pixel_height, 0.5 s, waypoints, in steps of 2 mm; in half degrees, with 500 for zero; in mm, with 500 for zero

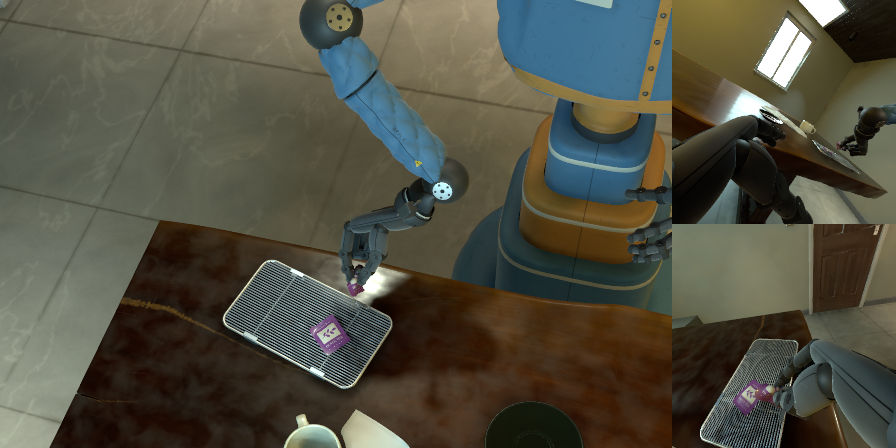R -87 1402 873, -28 74 -62, -81 17 57, 0, tips 17 38 123, 24 55 124, 6 44 67, -13 42 59. L 378 1438 982, -96 27 8, 13 19 97, 96, tips 17 13 122, 29 -106 123, 6 -107 125, -18 -107 121. Camera 2271, -7 82 57, 100 9 0

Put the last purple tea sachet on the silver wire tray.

R294289420497508502500t501502499i500497499m500500500r500500499 L633217417
